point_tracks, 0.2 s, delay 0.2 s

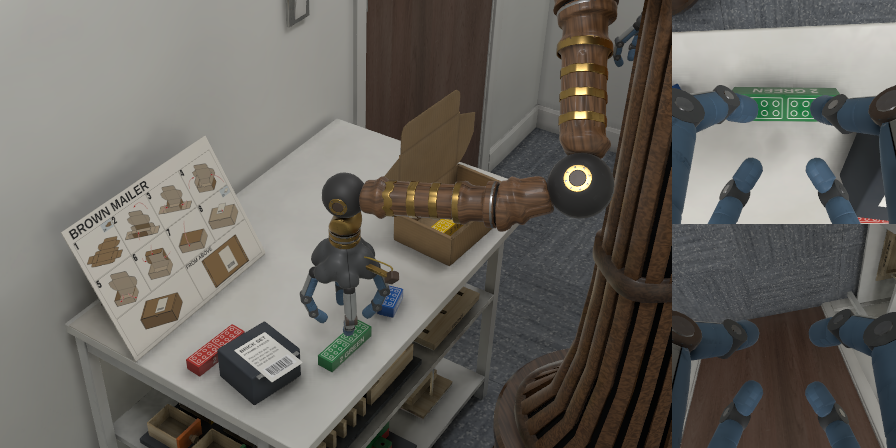R 785 -416 2665, -31 66 68, -95 -22 -21, 66, tips 0 -43 179, 43 0 179, 0 43 179, -42 0 179. L 18 174 2000, 1 80 60, 14 59 -79, 68, tips 0 44 179, 43 0 179, 0 -44 179, -44 0 179. Base. Camera 1445, -1 -80 -60
0: (658.9, 27.6, 2.583)
1: (649.5, 68.2, 2.674)
2: (620.2, 59.8, 2.656)
3: (0.000, -0.043, 0.179)
4: (0.043, 0.000, 0.179)
5: (0.000, 0.043, 0.179)
6: (-0.042, 0.000, 0.179)
10: (343.8, 264.1, 1.928)
11: (347.4, 326.5, 1.965)
12: (341.0, 296.8, 2.035)
13: (0.000, 0.044, 0.179)
14: (0.043, 0.000, 0.179)
15: (0.000, -0.044, 0.179)
16: (-0.044, 0.000, 0.179)
base: (0.000, 0.000, 0.000)

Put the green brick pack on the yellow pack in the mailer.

0: (658.7, 27.6, 2.583)
1: (649.4, 68.2, 2.674)
2: (620.0, 59.8, 2.656)
4: (0.042, 0.000, 0.179)
10: (344.0, 287.4, 1.961)
11: (347.3, 348.3, 1.998)
12: (341.4, 318.4, 2.068)
